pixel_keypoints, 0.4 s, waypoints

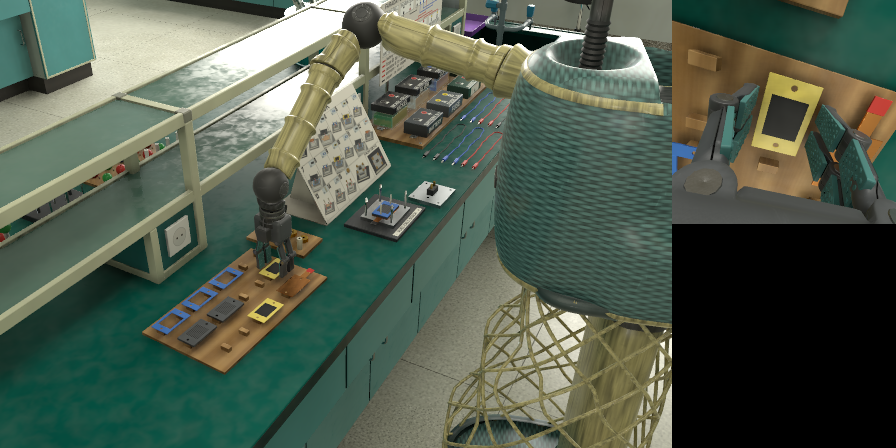R -157 102 1840, 0 84 53, 84 29 -45, 60. Base. Camera 1934, 0 -85 -53

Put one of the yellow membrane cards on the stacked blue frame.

R436499500429551498449564502 B500500500
